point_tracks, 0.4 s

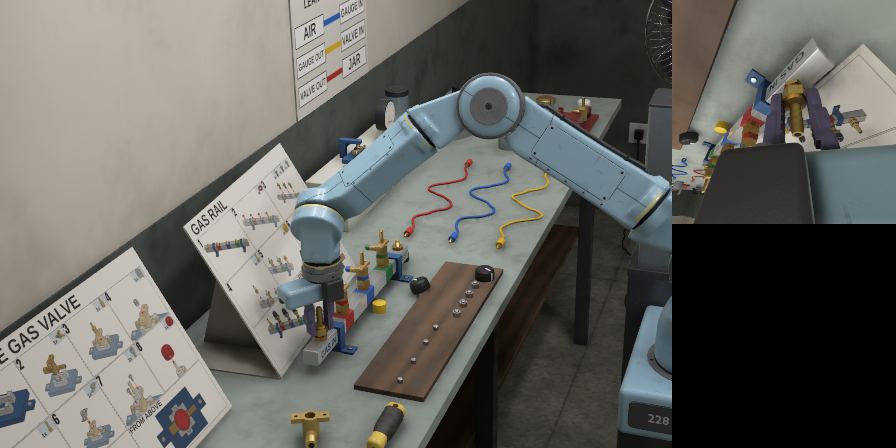R -17 167 1777, 5 92 40, -87 24 -44, 22. Base. Camera 925, -5 -92 -39
0: (320.7, 257.4, 1.730)
1: (335.5, 318.1, 1.787)
2: (313.9, 325.0, 1.768)
base: (0.000, 0.000, 0.000)

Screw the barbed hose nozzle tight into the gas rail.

0: (321.7, 259.4, 1.723)
1: (331.3, 324.7, 1.766)
2: (320.3, 323.1, 1.773)
